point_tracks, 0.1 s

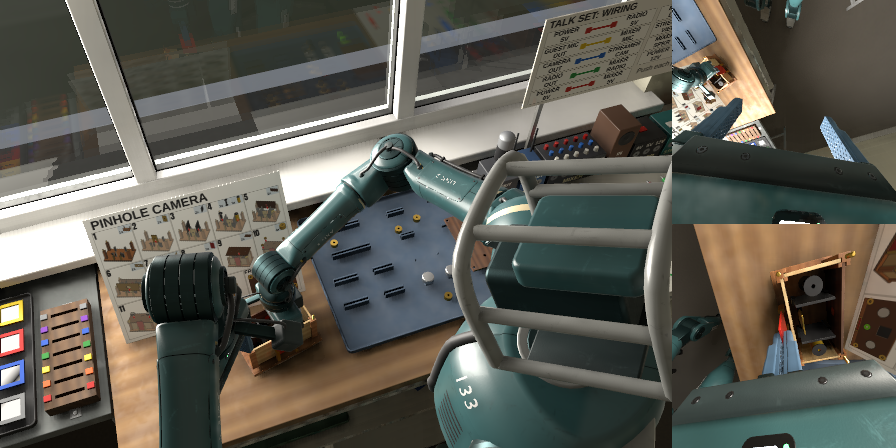R -108 219 1259, 2 63 77, -52 -66 55, 2. L -128 189 701, 2 63 77, -28 74 -60, 110. Base. Camera 1226, -2 -63 -77
0: (277.2, 298.0, 1.166)
1: (285.1, 333.6, 1.253)
2: (280.1, 325.6, 1.265)
10: (203.7, 337.0, 0.608)
11: (199.2, 443.1, 0.661)
12: (244.0, 339.6, 0.740)
base: (0.000, 0.000, 0.000)

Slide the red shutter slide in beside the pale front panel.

0: (277.9, 301.9, 1.177)
1: (285.4, 336.5, 1.264)
2: (280.8, 329.2, 1.275)
10: (203.7, 337.2, 0.608)
11: (199.1, 443.3, 0.662)
12: (244.0, 339.7, 0.740)
